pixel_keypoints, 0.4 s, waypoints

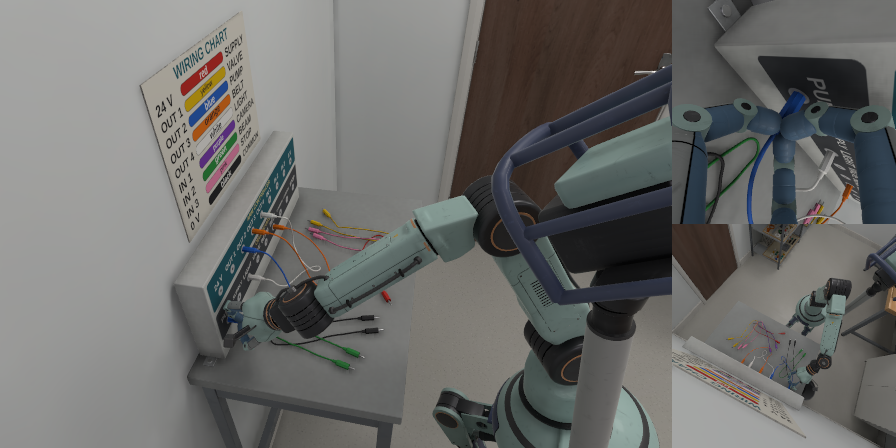R -204 205 934, -62 24 75, -5 -96 27, 3, tips 0 -11 131, 5 3 128, -10 6 133. Base. Camera 829, -2 -77 -64

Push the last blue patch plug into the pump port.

R436636500407649500407637498t500507497i499499499m513492493 B501500500
